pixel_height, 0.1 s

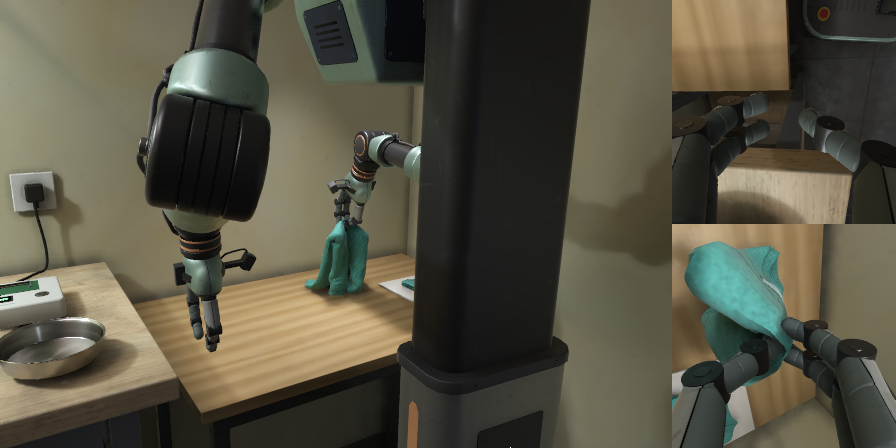R 26 324 1333, -26 87 42, -46 -49 74, 0, tips 0 -8 145, 12 5 148, -12 4 147. L -200 378 781, -1 99 15, 44 14 -89, 22, tips 0 20 145, 12 -19 147, -12 -19 146. Base. Camera 520, 0 24 97, 100 -1 0

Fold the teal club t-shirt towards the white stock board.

R350230178503500501500t500527483i500475486m500479488 L207334142500500500501t500500500i500499500m500500500 B500500500
